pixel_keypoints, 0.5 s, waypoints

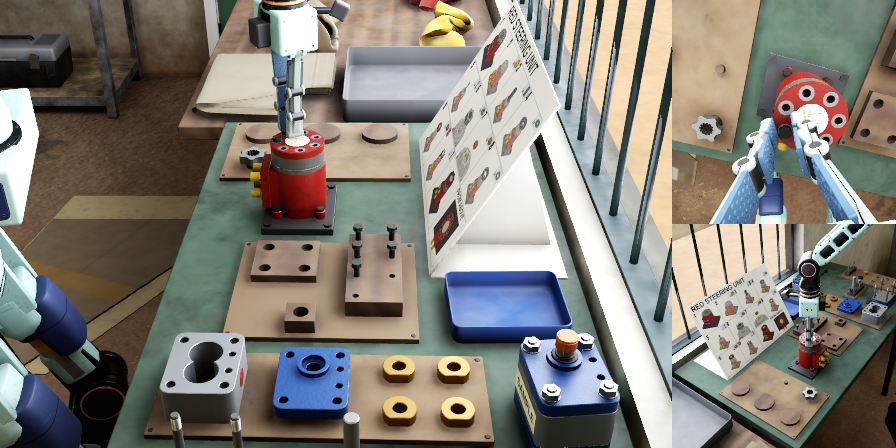R -70 -158 1301, 2 85 53, 45 47 -76, 19. Base. Camera 1527, -2 -85 -53

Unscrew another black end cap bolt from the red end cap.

R449231501447339497458348505 B500500500
